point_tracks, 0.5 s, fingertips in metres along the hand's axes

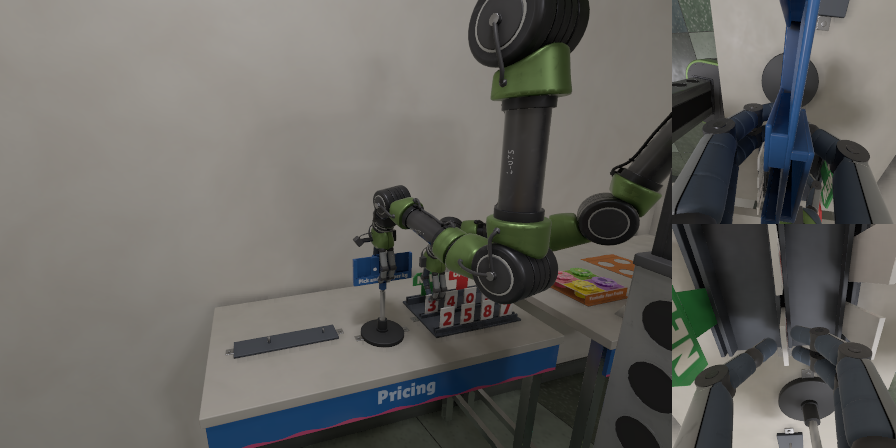R 304 224 1064, 3 96 28, 27 26 -93, 14, tips 0 -16 145, 12 15 147, -12 15 147. L 133 149 957, 5 98 20, -27 -18 94, 5, tips 0 11 144, 12 -11 147, -12 -11 146. Base. Camera 1337, -3 -96 -27
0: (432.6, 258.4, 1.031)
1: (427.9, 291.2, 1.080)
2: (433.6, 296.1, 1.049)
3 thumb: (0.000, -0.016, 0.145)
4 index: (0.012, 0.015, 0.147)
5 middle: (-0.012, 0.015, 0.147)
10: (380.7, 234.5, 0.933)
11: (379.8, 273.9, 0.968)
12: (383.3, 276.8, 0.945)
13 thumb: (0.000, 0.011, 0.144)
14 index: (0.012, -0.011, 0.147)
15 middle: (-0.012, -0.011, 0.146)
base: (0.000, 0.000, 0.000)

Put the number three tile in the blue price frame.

3 thumb: (0.000, -0.016, 0.146)
10: (380.6, 236.3, 0.934)
11: (380.0, 275.9, 0.968)
12: (382.8, 278.2, 0.949)
13 thumb: (0.000, -0.019, 0.126)
14 index: (0.012, 0.019, 0.130)
15 middle: (-0.012, 0.017, 0.129)
